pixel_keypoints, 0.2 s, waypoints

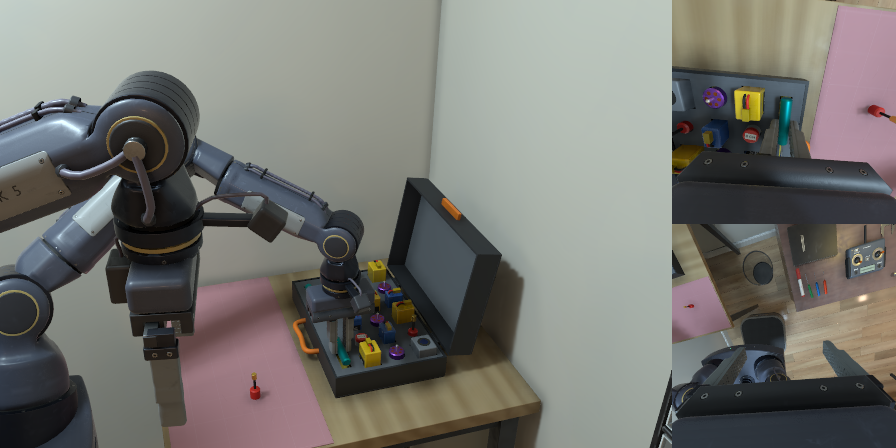R -140 124 640, -1 88 48, 12 47 -87, 110. L 7 216 1294, 0 88 47, -96 13 -26, 14. Base. Camera 1669, 0 -88 -47

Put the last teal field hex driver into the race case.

R328531501347641501336783501 L503598505496683505510679503 B500500500
